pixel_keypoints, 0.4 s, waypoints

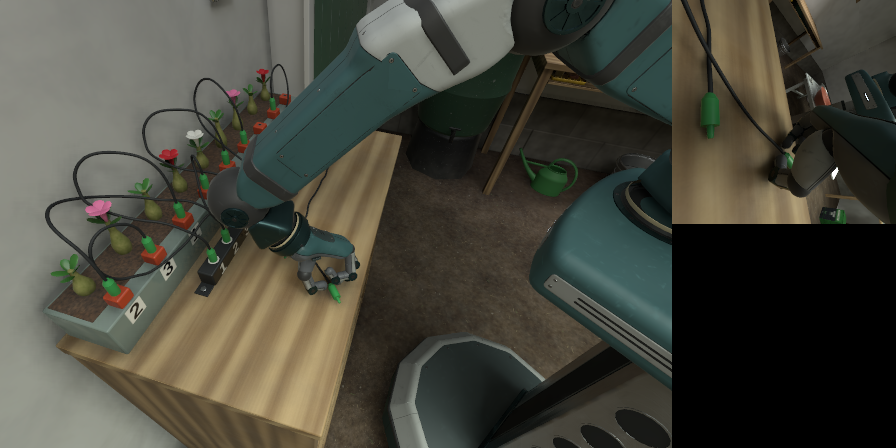R -7 109 569, 7 86 50, 91 -26 32, 5, tips 17 32 106, 18 61 107, 7 43 74. Base. Camera 1335, 6 -69 -72

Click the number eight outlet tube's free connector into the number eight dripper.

R489504500489599502501593499t500505500i500492500m500500500 B500500500
